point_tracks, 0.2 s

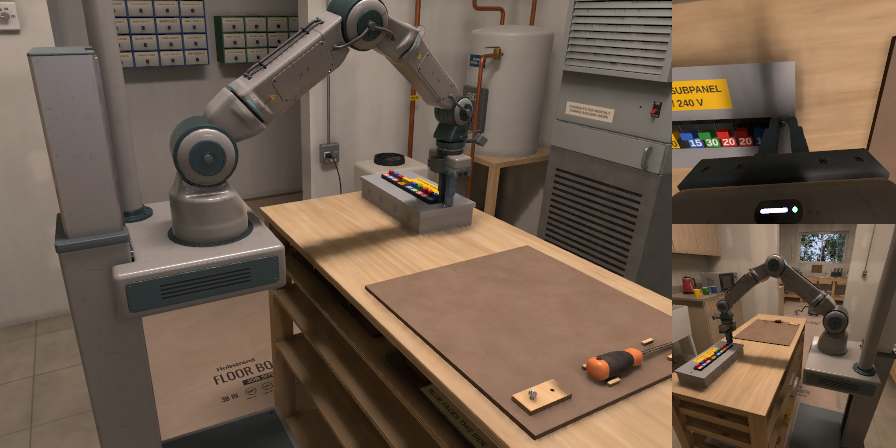R 276 -62 1317, 0 92 39, 44 34 -83, 14. Base. Camera 521, 0 -93 -38
0: (448.8, 151.7, 1.271)
1: (440.7, 196.2, 1.331)
2: (449.1, 200.4, 1.303)
base: (0.000, 0.000, 0.000)

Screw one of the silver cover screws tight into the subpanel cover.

0: (448.6, 151.7, 1.272)
1: (438.4, 197.1, 1.326)
2: (451.4, 199.6, 1.309)
